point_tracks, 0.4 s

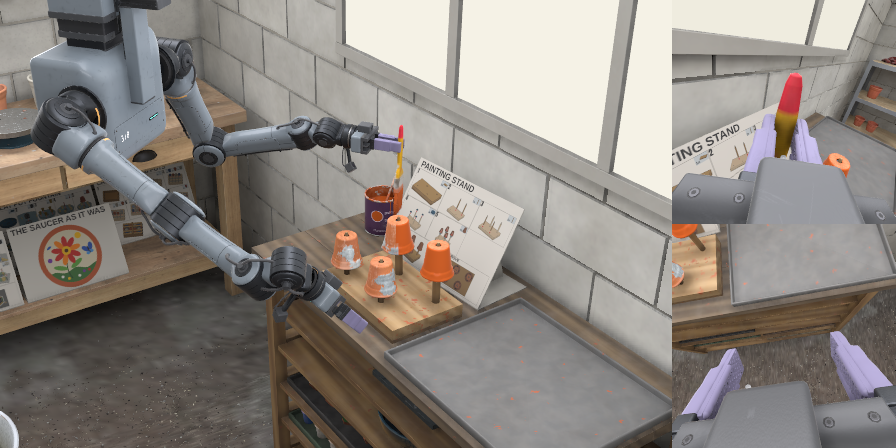R 21 189 1987, 55 50 67, 54 40 -74, 94. L 170 -216 2575, 93 19 -31, -36 44 -82, 20. Base. Camera 2300, -1 -88 -48
0: (312.7, 287.0, 1.907)
1: (330.3, 300.2, 2.029)
2: (360.2, 325.5, 1.945)
10: (356.1, 136.9, 2.612)
11: (395.1, 146.5, 2.559)
12: (399.6, 141.1, 2.592)
base: (0.000, 0.000, 0.000)

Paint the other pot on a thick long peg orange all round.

0: (312.6, 286.9, 1.907)
1: (330.1, 300.1, 2.030)
2: (360.0, 325.4, 1.946)
10: (357.5, 163.9, 2.638)
11: (397.0, 172.5, 2.591)
12: (399.3, 169.6, 2.607)
